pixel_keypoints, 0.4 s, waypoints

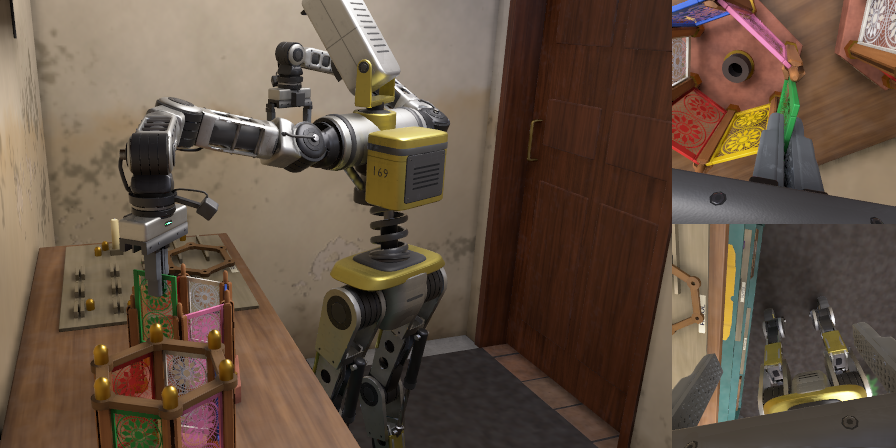R -126 -245 1776, -3 95 30, 72 -19 67, 110. L -277 97 1017, -3 95 30, -33 27 -90, 3. Base. Camera 633, 3 -95 -30

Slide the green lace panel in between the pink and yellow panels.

R453297500 L320536518319649515329638519 B500500500
